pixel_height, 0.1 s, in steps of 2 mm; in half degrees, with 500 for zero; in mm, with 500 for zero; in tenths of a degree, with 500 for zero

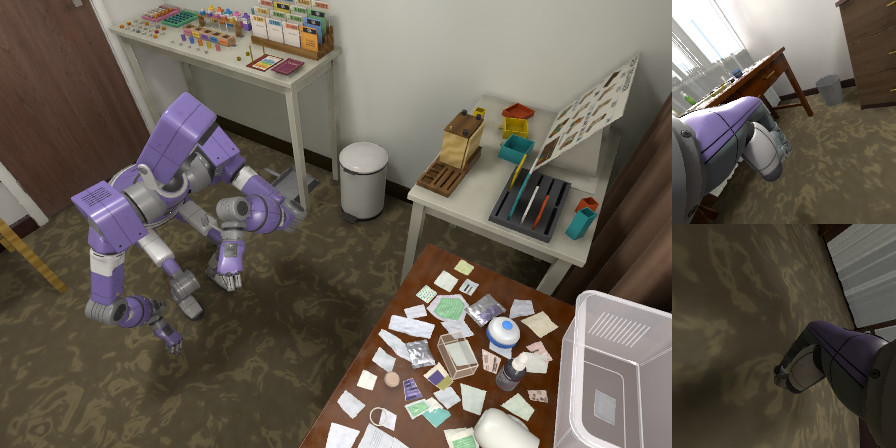R -729 1529 708, -21 92 -32, 93 9 -37, 2, tips 15 36 124, 15 62 125, 7 44 66, -10 41 58. L -330 919 612, -7 96 -26, -10 25 96, 0, tips 21 -44 80, 17 -48 124, 6 -44 74, -10 -41 66. Base. Camera 1590, -2 74 68, 100 3 0

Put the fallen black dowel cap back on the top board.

R172350032500500500498t501505499i501495499m500500499r500500500 L229287335t500500500i500500500m500500500r500500500 B500500500
